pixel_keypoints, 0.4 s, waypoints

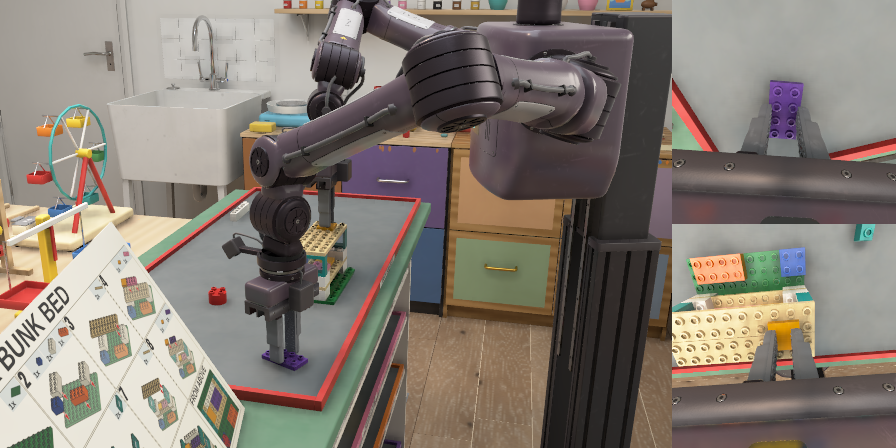R -18 -11 1318, 0 95 32, 25 -31 92, 14. L -76 184 1034, 0 95 32, 59 -26 76, 25. Base. Camera 530, 0 -95 -32

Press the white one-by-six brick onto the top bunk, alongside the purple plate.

R485379506481477500490466511 L448536502457643498442656505 B500500500
